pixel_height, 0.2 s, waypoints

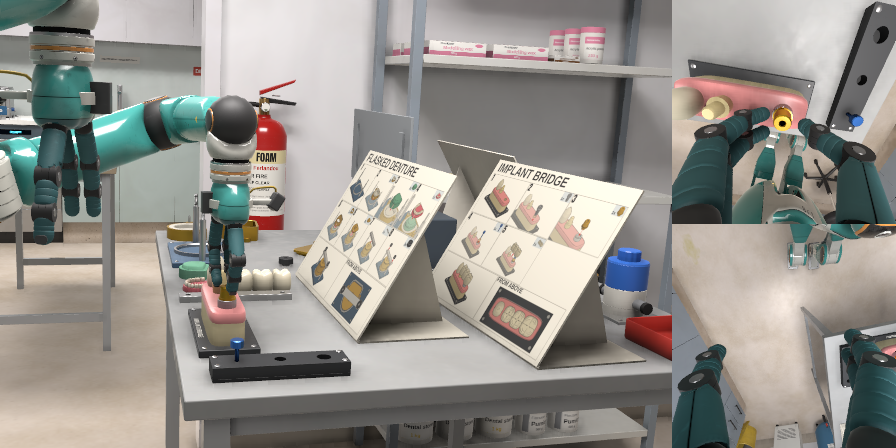R -265 142 761, 0 100 0, -8 0 100, 126, tips 0 -75 146, 12 74 147, -12 74 147. L -146 294 1109, 0 100 0, 36 0 -93, 31, tips 0 24 145, 12 -24 147, -12 -24 147. Base. Camera 398, 1 18 98, 100 -5 0

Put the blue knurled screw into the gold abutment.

R064213256 L229269122500484500501t500500500i500499500m500500500 B500500500
